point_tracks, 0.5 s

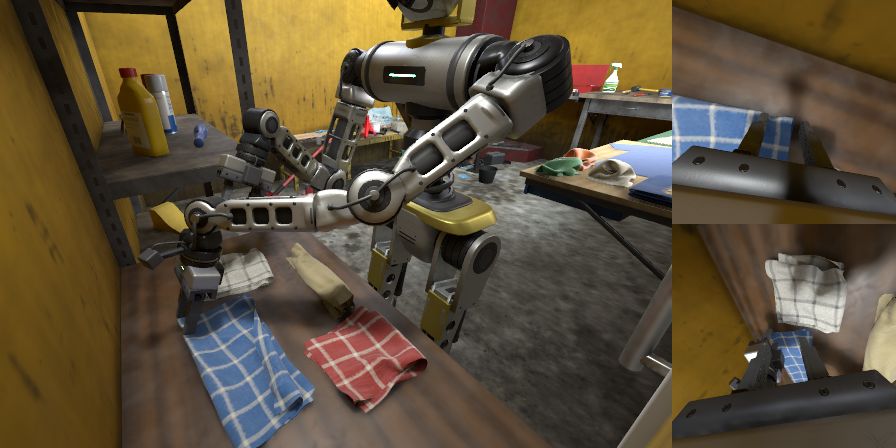R -219 -14 682, -29 96 1, 77 22 60, 41. L -281 179 599, -29 93 21, -59 -35 73, 44. Base. Camera 1269, -2 -89 -46
0: (248.6, 162.4, 0.680)
1: (218.6, 212.8, 0.663)
2: (245.9, 219.5, 0.700)
10: (197.8, 260.1, 0.573)
11: (181.2, 308.7, 0.622)
12: (189.5, 328.1, 0.576)
base: (0.000, 0.000, 0.000)

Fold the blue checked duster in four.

10: (197.2, 263.2, 0.575)
11: (180.8, 311.4, 0.624)
12: (189.0, 331.0, 0.578)
